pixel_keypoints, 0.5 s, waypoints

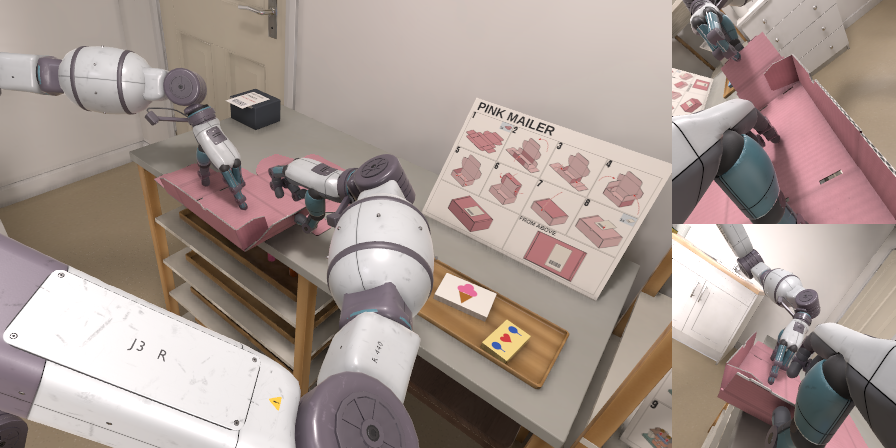R -97 -32 924, -42 50 76, -61 -77 17, 28, tips 24 24 133, 25 92 135, 9 54 93. L -271 -78 1097, -4 76 65, -77 -43 46, 81, tips 22 11 151, 22 -126 154, 9 -54 93. Base. Camera 641, 9 -79 -60

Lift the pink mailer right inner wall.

R502423564492492551479473555t500500500i500500500m500500499 L383397509377447506399469514t500497500i503513503m500500500 B500500500
